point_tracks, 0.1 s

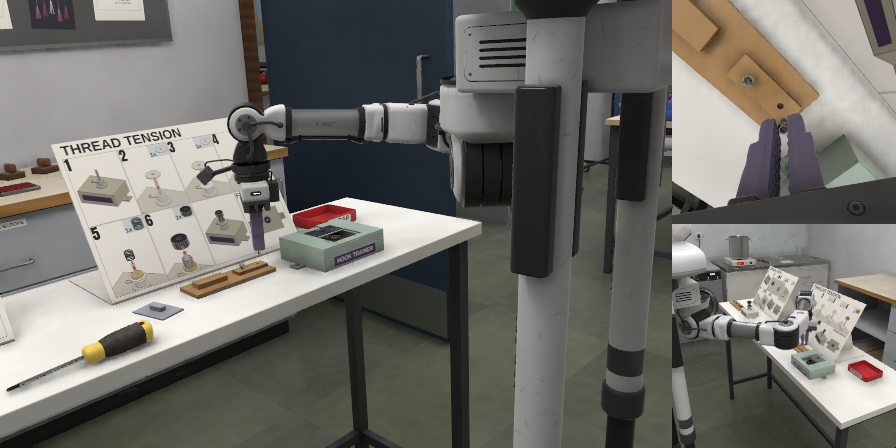R -144 34 1199, 6 96 29, -21 -27 94, 8. Camera 1259, -7 -96 -28
0: (251.3, 178.4, 1.164)
1: (258.3, 243.5, 1.186)
2: (256.9, 239.1, 1.212)

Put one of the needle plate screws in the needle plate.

0: (260.7, 165.3, 1.173)
1: (269.4, 229.2, 1.199)
2: (264.5, 227.0, 1.215)
